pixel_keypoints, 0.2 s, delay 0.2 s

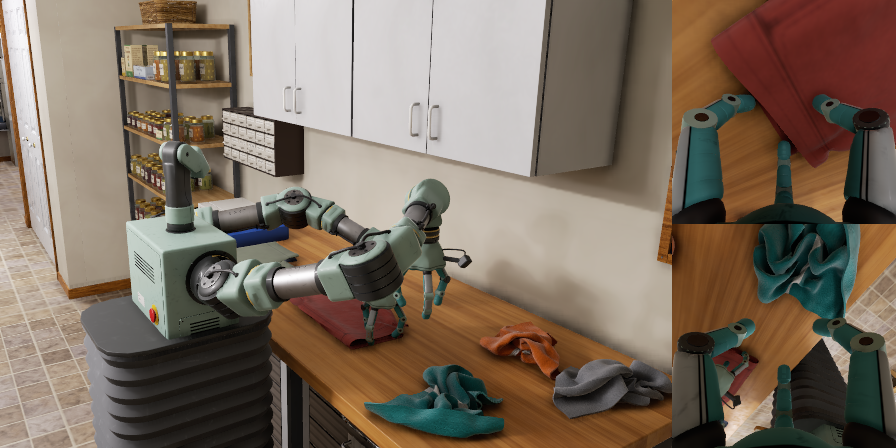R 190 177 1395, -1 96 28, -84 15 -53, 74, tips 0 -45 146, 39 22 146, -39 22 147. L 112 290 1683, -5 94 35, -55 -32 77, 74, tips 0 45 147, 39 -23 146, -39 -22 146. Base. Camera 765, 1 -96 -28

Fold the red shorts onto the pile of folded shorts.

R587541500601610501567625499t500500500i500500500m500500500 L544601500530649502552674499t500500500i500500500m500500500 B500500500
